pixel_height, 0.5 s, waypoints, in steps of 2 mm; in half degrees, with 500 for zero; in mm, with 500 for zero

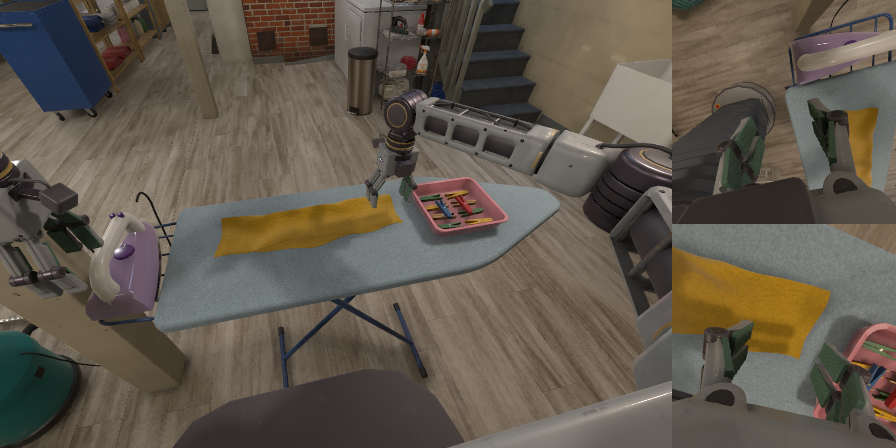R 141 495 595, -4 100 -2, 96 5 27, 84. L -383 337 255, 0 100 1, -26 -1 97, 70. Camera 1447, 0 71 70, 100 0 0

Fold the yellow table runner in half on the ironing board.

R387197472500502500493 L070262555
